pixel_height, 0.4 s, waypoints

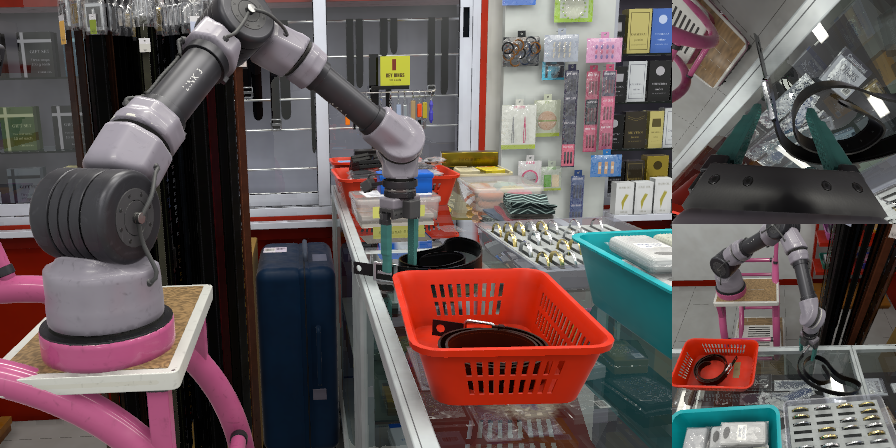R 121 380 1340, 0 100 0, 73 1 69, 66. Camera 419, 0 22 98, 100 2 0

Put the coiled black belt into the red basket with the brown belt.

R399272017500500500500
